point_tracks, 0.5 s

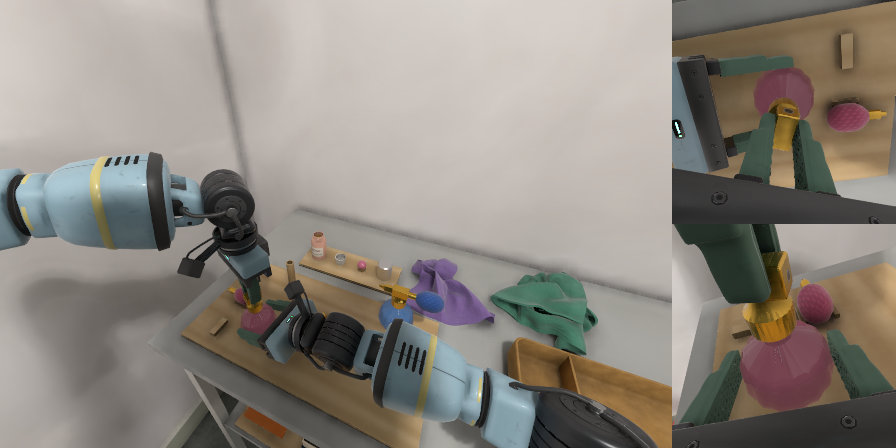R -162 198 563, -80 3 60, 51 -49 71, 72. L -163 133 520, 0 82 57, -68 -42 60, 17. Base. Camera 528, 0 -82 -57
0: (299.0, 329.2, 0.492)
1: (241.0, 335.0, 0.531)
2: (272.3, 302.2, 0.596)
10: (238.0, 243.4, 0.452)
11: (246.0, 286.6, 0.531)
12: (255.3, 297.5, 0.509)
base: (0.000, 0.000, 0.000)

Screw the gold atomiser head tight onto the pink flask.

0: (299.1, 329.3, 0.492)
1: (243.0, 333.1, 0.535)
2: (270.8, 303.8, 0.592)
10: (237.8, 243.4, 0.452)
11: (242.6, 283.2, 0.539)
12: (258.9, 301.2, 0.502)
